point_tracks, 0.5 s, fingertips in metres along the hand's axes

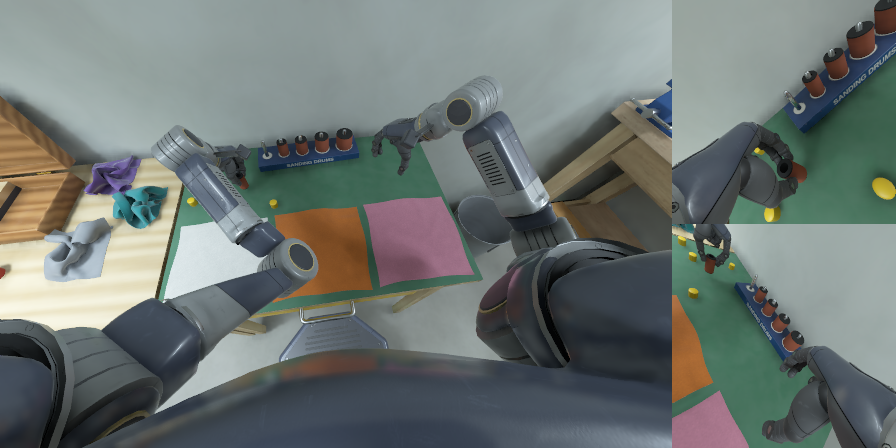R 140 -166 588, 0 49 87, -61 -69 38, 70, tips 15 4 125, 24 89 125, 6 89 125, -10 40 66, -22 39 59. L -285 -137 658, 0 49 87, 7 87 -49, 18, tips 16 -29 124, 24 -63 126, 6 -61 126, -10 -41 58, -22 -41 53. Base. Head -8 61. Camera 1395, 0 -49 -87
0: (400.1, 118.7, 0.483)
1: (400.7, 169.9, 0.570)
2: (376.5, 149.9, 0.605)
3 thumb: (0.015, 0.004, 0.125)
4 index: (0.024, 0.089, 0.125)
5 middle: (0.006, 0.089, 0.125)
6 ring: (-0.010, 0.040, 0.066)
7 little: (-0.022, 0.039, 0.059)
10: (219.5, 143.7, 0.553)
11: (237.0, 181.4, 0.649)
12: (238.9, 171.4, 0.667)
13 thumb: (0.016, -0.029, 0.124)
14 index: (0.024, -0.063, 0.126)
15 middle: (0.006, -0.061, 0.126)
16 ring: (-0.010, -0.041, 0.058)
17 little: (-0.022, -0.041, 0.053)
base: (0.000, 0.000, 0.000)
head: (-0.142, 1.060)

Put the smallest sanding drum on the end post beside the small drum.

0: (400.1, 118.8, 0.483)
1: (400.8, 170.0, 0.570)
2: (376.5, 150.0, 0.605)
4 index: (0.024, 0.090, 0.125)
6 ring: (-0.010, 0.040, 0.065)
10: (210.0, 109.2, 0.496)
11: (231.3, 154.2, 0.595)
12: (232.6, 148.0, 0.606)
13 thumb: (0.016, -0.043, 0.120)
14 index: (0.023, -0.057, 0.124)
15 middle: (0.006, -0.053, 0.123)
16 ring: (-0.011, -0.044, 0.055)
17 little: (-0.022, -0.042, 0.051)
